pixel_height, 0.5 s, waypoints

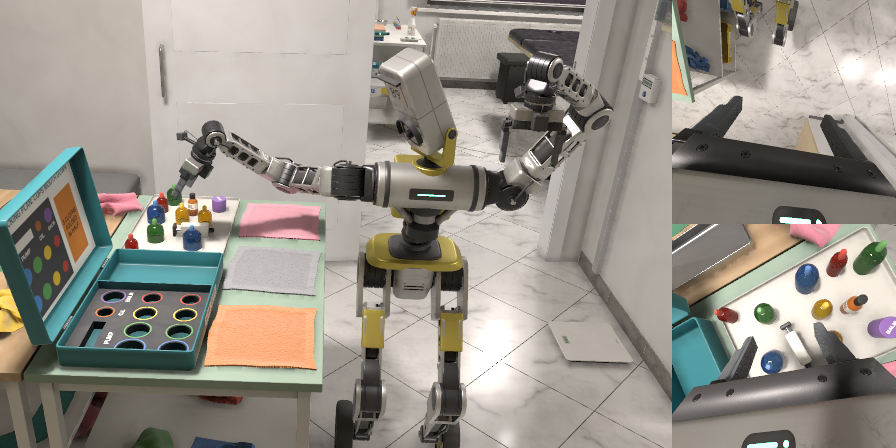R -416 791 1843, -48 87 12, 25 0 97, 80. L 471 515 1467, 0 100 0, 100 0 -1, 110. Base. Camera 955, 2 43 90, 100 -5 0

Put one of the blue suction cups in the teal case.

R175187153502517502498 L528157441 B500500500
